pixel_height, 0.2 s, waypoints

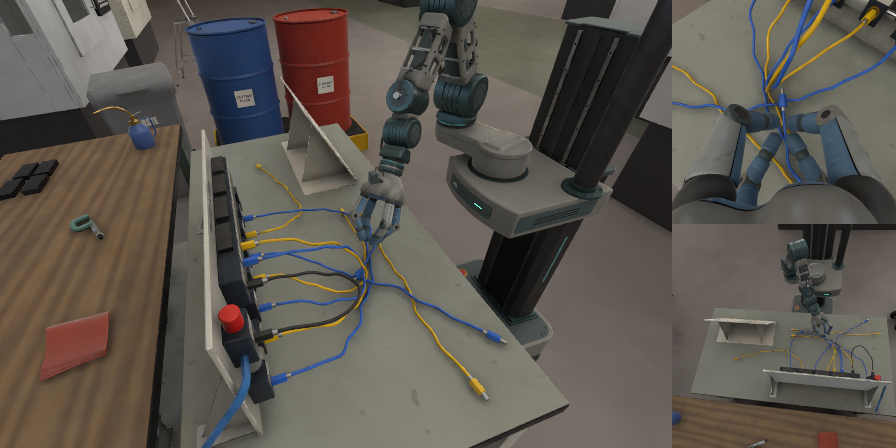R 50 547 587, -33 76 -56, -34 46 82, 19, tips 0 -21 155, 18 0 154, 0 18 154, -18 0 154. Base. Camera 632, -4 65 76, 100 6 0

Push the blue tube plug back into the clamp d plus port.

R365251057502494499485t500505498i493500497m500493497r507500497 B500500500
